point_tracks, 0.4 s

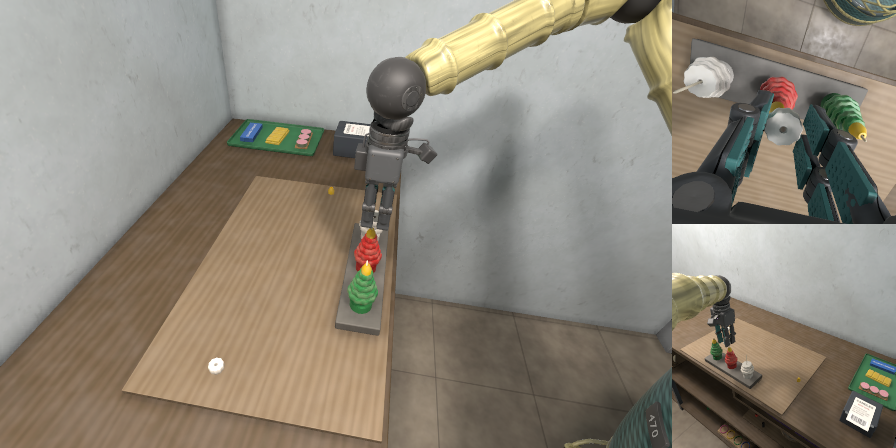R 76 -21 689, -6 77 63, -18 61 -77, 31. Camera 607, 5 -77 -64
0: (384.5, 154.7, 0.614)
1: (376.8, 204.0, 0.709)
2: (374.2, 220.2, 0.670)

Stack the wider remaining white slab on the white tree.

0: (386.3, 135.4, 0.681)
1: (378.6, 183.2, 0.774)
2: (377.0, 195.0, 0.741)
